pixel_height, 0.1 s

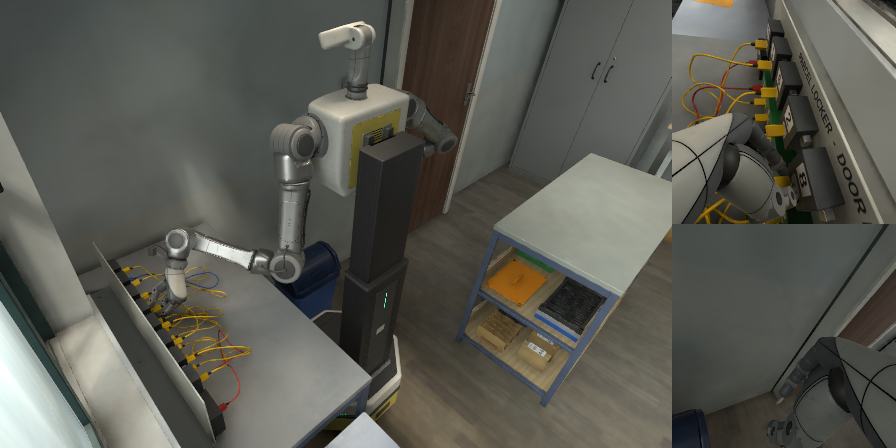R 125 1017 1661, -17 99 2, 11 0 99, 17, tips 15 27 134, 16 75 135, 7 46 80, -11 43 71. L -515 1004 848, -68 70 -22, -64 -42 65, 4, tips 16 -36 133, 17 -64 135, 7 -49 68, -11 -47 60. Base. Camera 1146, 3 61 79, 100 -4 0

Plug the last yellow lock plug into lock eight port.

R352181128500500500501t500500500i500500500m500500500r500500500 L153309142500500500496t502483494i504517493m500500500r500500499 B500500500
